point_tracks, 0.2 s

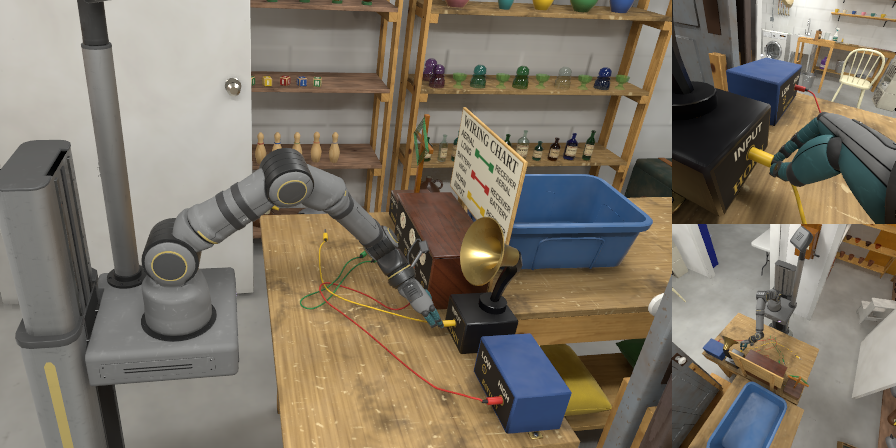R 227 216 1293, 54 69 48, 15 48 -86, 0, tips 10 34 104, 13 47 106, 6 37 56. Base. Camera 847, 6 -88 -48
0: (411.7, 286.3, 1.236)
1: (436.5, 318.1, 1.302)
2: (439.3, 323.7, 1.285)
3: (0.010, 0.034, 0.104)
4: (0.013, 0.047, 0.106)
5: (0.006, 0.037, 0.056)
base: (0.000, 0.000, 0.000)

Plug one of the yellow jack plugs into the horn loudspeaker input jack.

0: (415.3, 285.4, 1.239)
1: (440.0, 316.7, 1.306)
2: (442.8, 322.4, 1.289)
3: (0.017, 0.061, 0.090)
4: (0.019, 0.019, 0.090)
5: (0.006, 0.036, 0.054)
